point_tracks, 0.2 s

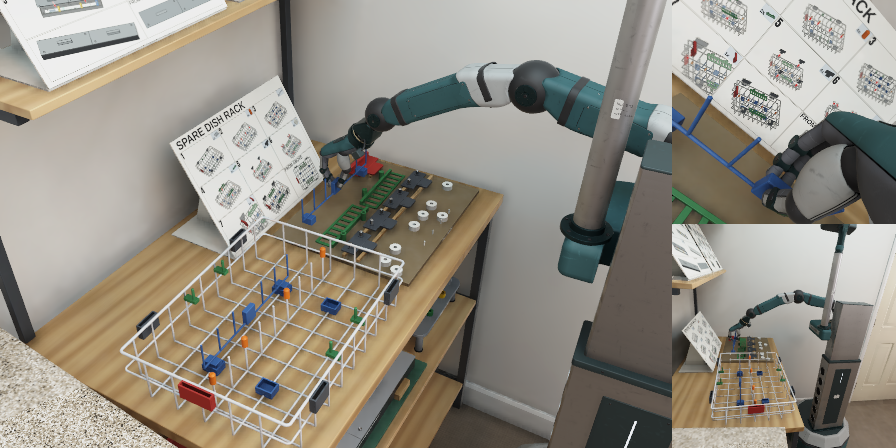R -1 -103 1682, 0 81 58, -83 -32 45, 7, tips 15 35 124, 24 56 125, 7 57 125. Base. Camera 998, 0 -81 -58
0: (334.4, 137.3, 1.612)
1: (339.0, 182.3, 1.676)
2: (329.9, 179.1, 1.688)
3: (0.015, 0.035, 0.124)
4: (0.024, 0.056, 0.125)
5: (0.007, 0.057, 0.125)
base: (0.000, 0.000, 0.000)

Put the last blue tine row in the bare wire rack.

0: (336.8, 135.1, 1.606)
1: (339.8, 179.8, 1.672)
2: (332.9, 177.3, 1.681)
3: (0.017, 0.053, 0.117)
4: (0.022, 0.048, 0.122)
5: (0.006, 0.047, 0.120)
